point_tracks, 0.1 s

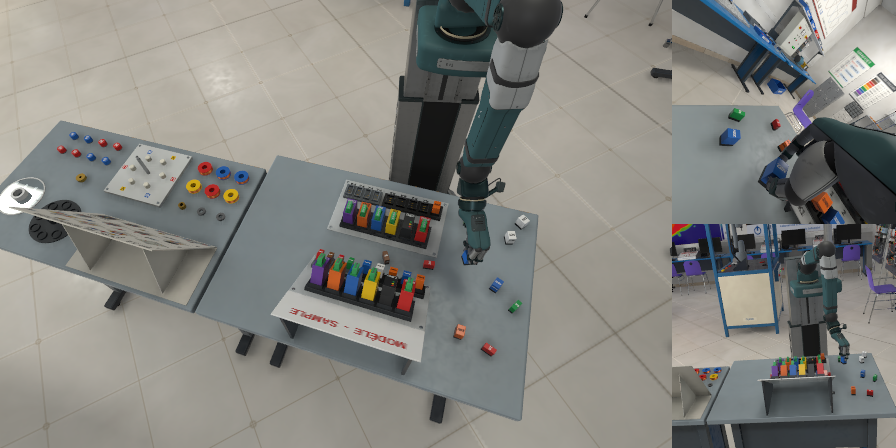R 349 82 1021, -2 63 78, 8 78 -62, 12, tips 14 27 124, 17 63 125, 7 45 63. Base. Camera 1044, -5 -51 -86
0: (482.8, 226.0, 0.927)
1: (466.8, 249.5, 1.031)
2: (470.4, 259.7, 1.011)
3: (0.014, 0.027, 0.124)
4: (0.017, 0.063, 0.125)
5: (0.007, 0.045, 0.063)
base: (0.000, 0.000, 0.000)

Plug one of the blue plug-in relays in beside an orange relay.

0: (469.2, 204.9, 0.959)
1: (455.8, 231.2, 1.060)
2: (457.4, 237.2, 1.047)
3: (0.018, 0.047, 0.118)
4: (0.019, 0.044, 0.118)
